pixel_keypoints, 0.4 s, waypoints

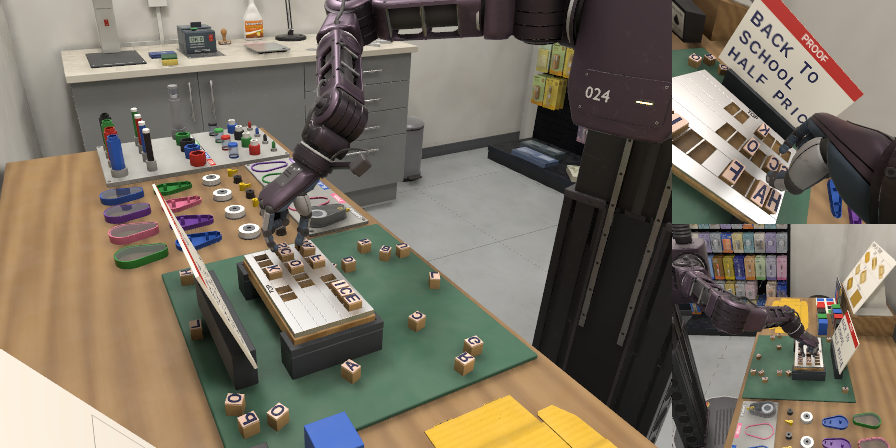R -75 27 792, 0 89 46, -90 20 -40, 17, tips 13 18 104, 13 58 105, 6 38 53, -8 35 47, -18 35 43. Base. Camera 491, 0 -89 -46

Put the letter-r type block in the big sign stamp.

R480406450494524443474531443t500501500i500500500m499499508r500499507l500498505 B500500500
